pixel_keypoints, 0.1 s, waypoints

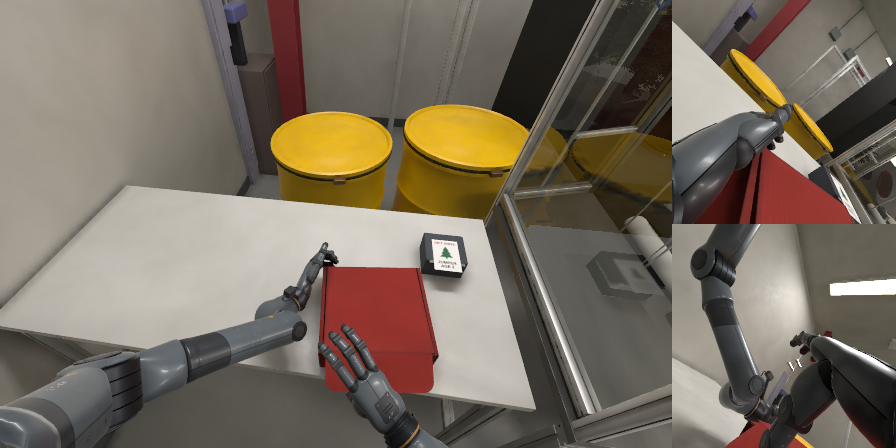R 2 280 581, -58 -21 78, -27 -86 -44, 96, tips 17 -37 106, 32 130 106, 6 131 107, -20 130 104. L 15 124 817, 97 -10 22, 24 65 -72, 0, tips 67 -95 79, 27 -81 104, 6 -85 111, -16 -79 106. Base. Head 7 46. Camera 769, 0 -70 -72

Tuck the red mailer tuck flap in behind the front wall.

R543794527508744523496693512t500499500i500500500m500499500r500500500 L461575500t499500500i500500501m500500500r500501500 B500500500 E498500
